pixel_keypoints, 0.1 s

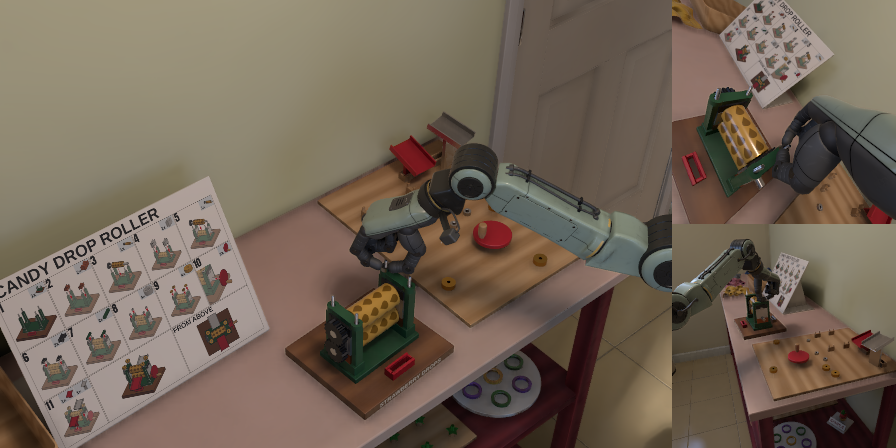R 84 77 1762, -3 75 66, -96 -21 20, 2, tips 23 41 128, 25 70 130, 8 54 76, -14 52 68. Base. Camera 1358, 0 -75 -66

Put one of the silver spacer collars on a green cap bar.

R552487500555568500540563500t500499500i500501500m500500500r500500500 B500500500
